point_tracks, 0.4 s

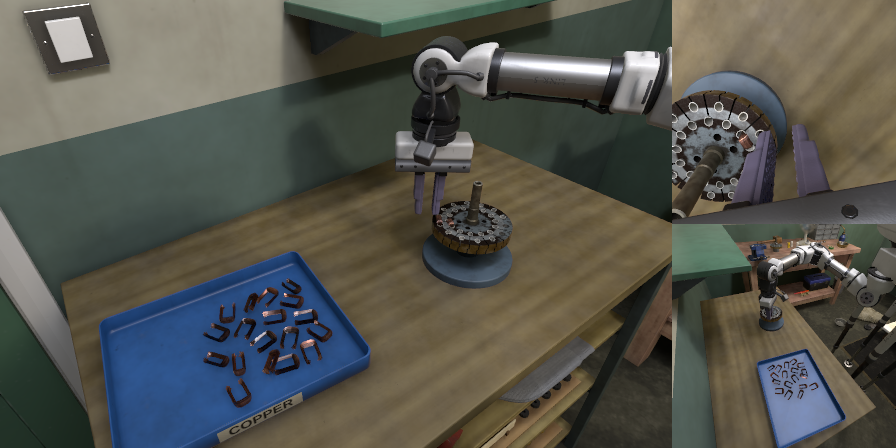R 150 -30 713, 4 82 57, -99 -3 11, 17. Base. Camera 522, -5 -81 -58
0: (432.7, 136.2, 0.645)
1: (437.3, 204.7, 0.712)
2: (414.8, 204.2, 0.715)
base: (0.000, 0.000, 0.000)

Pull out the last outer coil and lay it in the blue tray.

0: (446.4, 142.2, 0.678)
1: (449.8, 207.0, 0.745)
2: (428.1, 206.5, 0.749)
